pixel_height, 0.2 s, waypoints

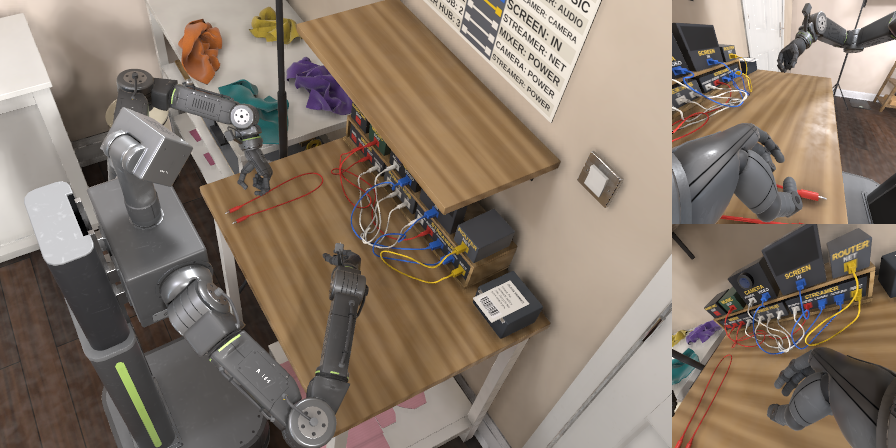R 44 1267 907, -61 47 64, 79 41 45, 18, tips 12 24 105, 20 55 105, 5 54 106, -8 34 56, -18 33 50. L -175 1311 1138, -37 77 -51, -89 -14 44, 12, tips 14 -22 91, 14 -57 92, 6 -37 62, -8 -34 55, -18 -33 50. Base. Camera 1395, 3 78 62, 100 -4 0

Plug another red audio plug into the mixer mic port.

R331254128500500500499t500500500m500499500l500500500 L240193072503538486501t499501500i500501500m500500500r500500500l500500499 B500500500
